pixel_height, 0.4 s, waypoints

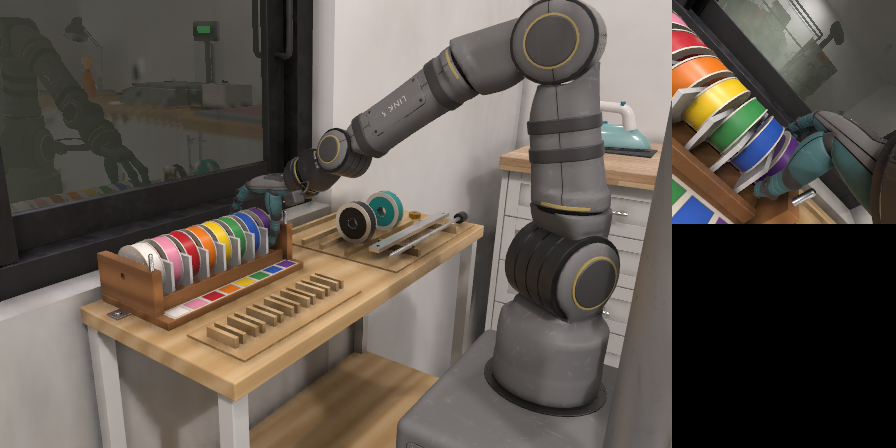R -130 276 864, -30 93 20, -77 -36 53, 72, tips 13 -2 104, 17 82 106, 3 82 105. Base. Camera 322, 1 30 95, 100 -2 0

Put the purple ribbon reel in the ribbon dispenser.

R253215062500500500507t500496500i500503500m500504500 B500500500
